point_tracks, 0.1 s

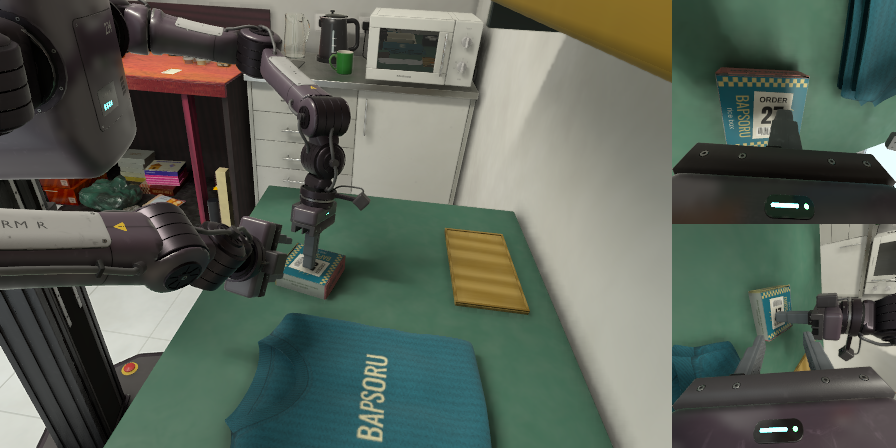R -95 56 708, 28 9 96, 25 -97 2, 50. L -54 75 836, -14 94 30, -34 23 -91, 0. Base. Camera 568, 4 -84 -53
0: (244.7, 255.5, 0.593)
1: (273.8, 276.2, 0.707)
2: (284.0, 236.3, 0.709)
10: (315.8, 203.1, 0.801)
11: (306.1, 262.1, 0.827)
12: (310.1, 258.9, 0.846)
base: (0.000, 0.000, 0.000)

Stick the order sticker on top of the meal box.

0: (244.0, 254.6, 0.594)
1: (273.2, 275.4, 0.708)
2: (283.3, 235.5, 0.709)
10: (304.8, 202.1, 0.810)
11: (295.6, 260.5, 0.836)
12: (299.8, 257.5, 0.854)
